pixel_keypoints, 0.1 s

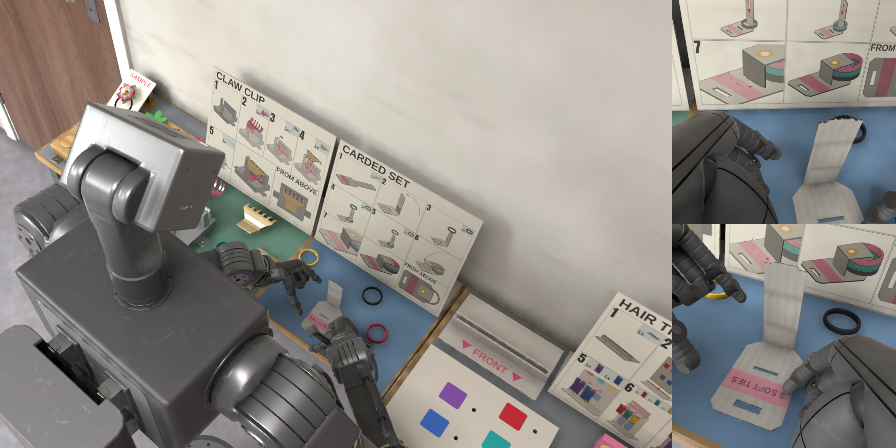R -27 233 1405, -56 30 77, 55 -56 62, 39, tips 13 4 104, 13 74 105, 5 36 63, -8 34 56, -18 33 50. L -57 148 1422, 51 76 40, -39 62 -68, 58, tips 12 10 103, 13 -86 105, 5 -36 62, -8 -34 56, -18 -32 50. Base. Camera 1275, 7 -60 -79

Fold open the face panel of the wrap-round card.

R521642492481670494496646491t500500500i499500500m500501500r500500500l500500500 L441545498464625503478594496t500490502i500512500m500499499r500500500l500500500 B500500500
